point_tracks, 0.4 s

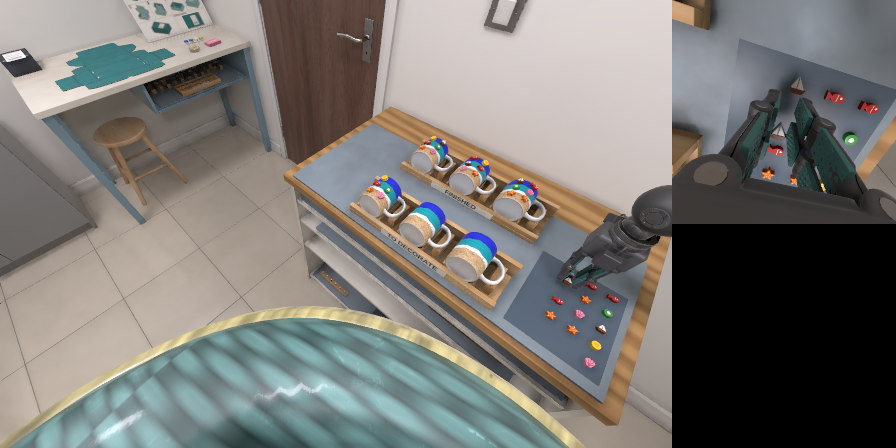R 561 116 647, 0 60 80, 72 56 -42, 19. Base. Camera 1439, 0 -61 -80
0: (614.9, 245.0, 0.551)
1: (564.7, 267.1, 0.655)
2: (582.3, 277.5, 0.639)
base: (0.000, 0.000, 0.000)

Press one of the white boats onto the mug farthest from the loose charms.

0: (609.2, 210.4, 0.514)
1: (560.9, 241.8, 0.615)
2: (570.5, 247.2, 0.606)
